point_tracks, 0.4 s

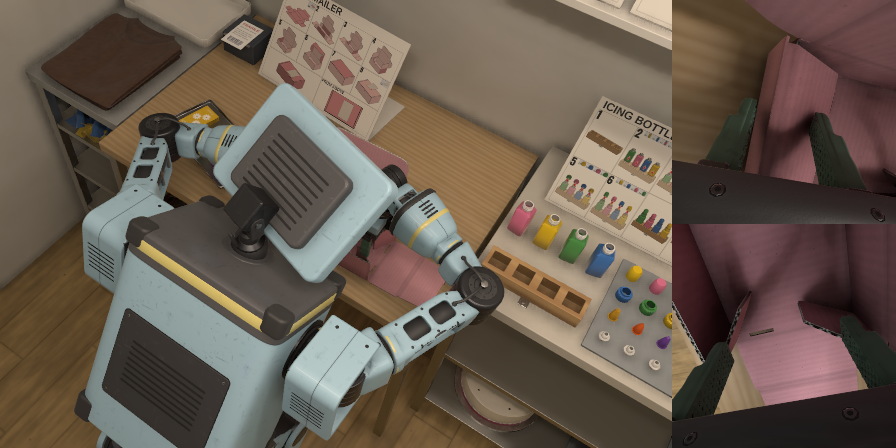R 97 34 1656, -7 58 81, 54 -67 52, 88. L -64 -60 1733, 30 37 88, 84 33 -42, 45. Base. Camera 1445, 7 -58 -81
0: (380.5, 207.5, 1.558)
1: (363.1, 252.1, 1.628)
2: (385.5, 222.1, 1.684)
10: (293.6, 179.4, 1.627)
11: (320.5, 203.4, 1.719)
12: (299.6, 195.4, 1.746)
base: (0.000, 0.000, 0.000)

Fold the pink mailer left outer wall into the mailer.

0: (380.5, 209.9, 1.566)
1: (363.0, 254.2, 1.635)
2: (385.6, 224.2, 1.691)
10: (304.8, 193.0, 1.644)
11: (316.6, 211.0, 1.756)
12: (299.7, 200.1, 1.764)
